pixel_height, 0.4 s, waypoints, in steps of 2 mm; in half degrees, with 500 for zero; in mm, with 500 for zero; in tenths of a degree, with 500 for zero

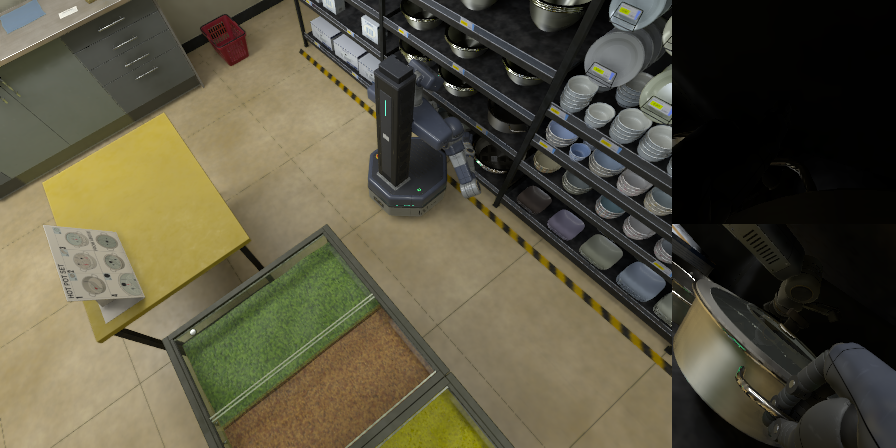R 565 1902 1579, 11 82 57, 6 -57 82, 0, tips 15 44 123, 24 48 125, 5 43 121, -10 43 56, -22 42 51. L 627 1935 1981, 26 94 20, -5 22 -97, 0, tips 58 -99 78, 22 -54 89, 5 -55 84, -12 -51 83, -29 -52 77. Base. Camera 2163, -12 88 47, 99 13 0

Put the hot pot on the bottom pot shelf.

R461139130500500500500t503536479i493479488m499489493r500500500l500500500 L460097114500500501500t500500500i500500499m500500501r500500500l500500499
